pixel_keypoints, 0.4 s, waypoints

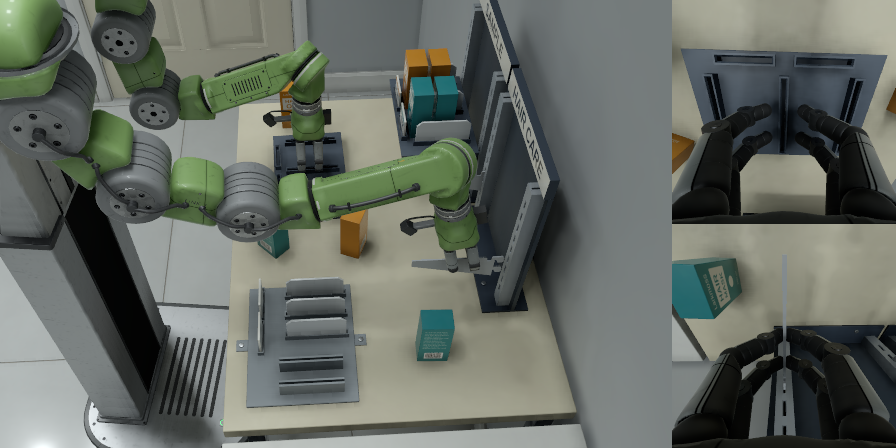R 226 65 1253, 23 60 76, -7 -77 63, 0, tips 19 -5 146, 18 7 146, -18 6 146, -18 -6 146. L -58 -143 1529, 0 63 77, -9 -77 63, 28, tips 18 22 147, 18 -22 147, -18 -22 147, -18 22 147. Base. Camera 1158, -1 -63 -78

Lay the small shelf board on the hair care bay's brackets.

R622493500629561499627545502t500532478i500458466m500456465r500540467 L471340500472388501473415499i500500500m500500500r500500500 B500500500
